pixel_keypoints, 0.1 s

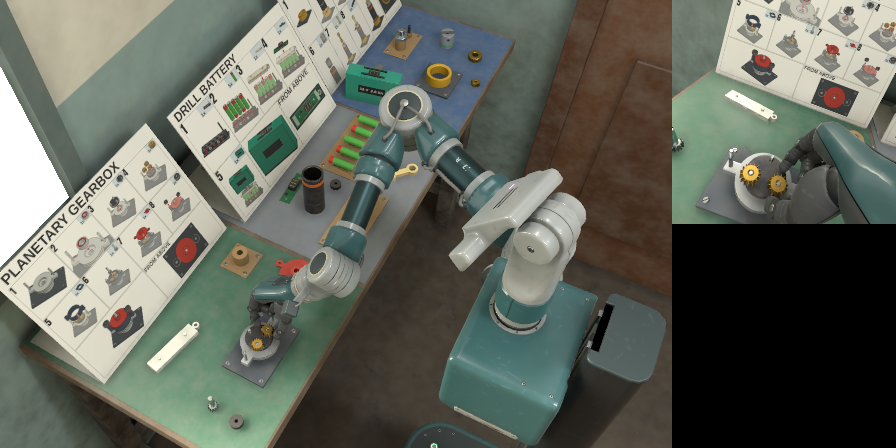R -133 198 1339, -17 79 59, -84 -43 32, 19, tips 15 22 125, 15 68 125, 7 44 67, -10 41 60, -22 41 54. Base. Camera 1265, -2 -59 -81

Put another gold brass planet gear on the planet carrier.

R438577491440655491420638493t500500500i500504500m500501504r500500503l500500502 B500500500
